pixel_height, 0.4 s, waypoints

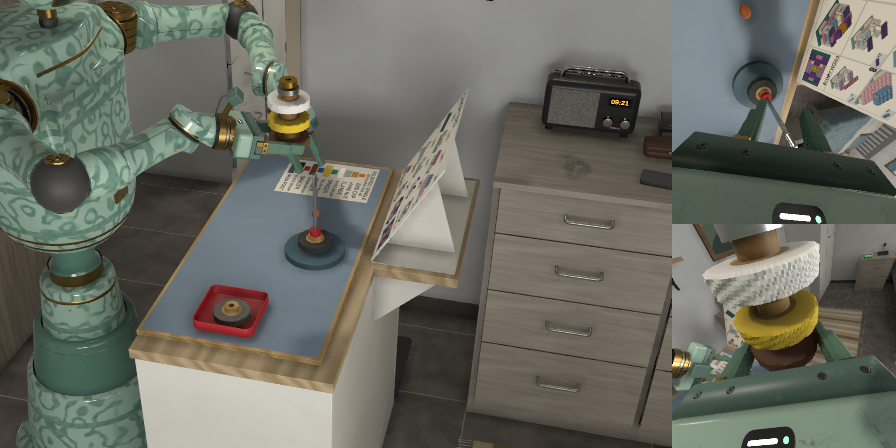R -77 846 1578, 92 25 29, 31 -2 -95, 77. L -49 1041 1821, 42 87 -26, 85 -47 -22, 47. Base. Camera 1245, 1 55 83, 100 -1 0

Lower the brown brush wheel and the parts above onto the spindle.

R292139389500500500490 L316143252475412535501 B500500500
